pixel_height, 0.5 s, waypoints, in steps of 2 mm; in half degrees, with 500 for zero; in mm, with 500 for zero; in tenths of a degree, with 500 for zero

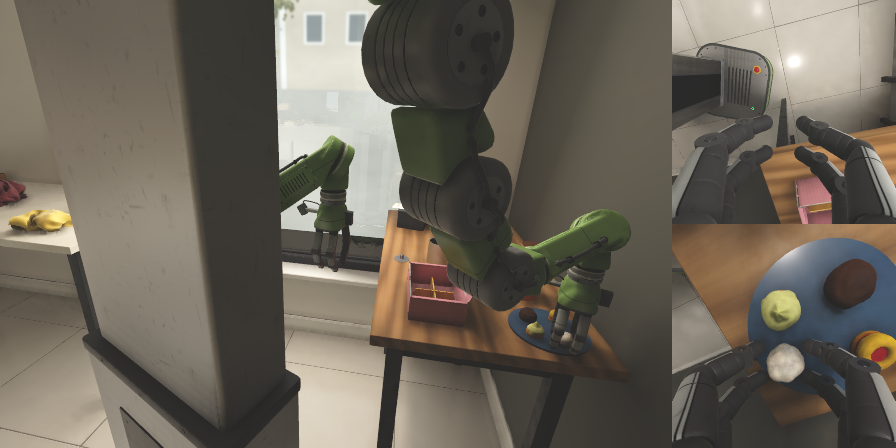R 513 486 611, 0 100 0, 54 0 84, 37, tips 18 -27 147, 18 26 147, -18 26 147, -18 -26 147. L -1 379 746, 0 100 0, 42 0 91, 23, tips 18 20 146, 18 -20 146, -18 -20 147, -18 20 147. Base. Camera 1308, 1 35 94, 100 -3 0

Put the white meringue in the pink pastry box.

R563338411500500500486t500508500i500492500m500492500r500508500 L331260465t500500500i500500500m500500500r500500500 B500500500
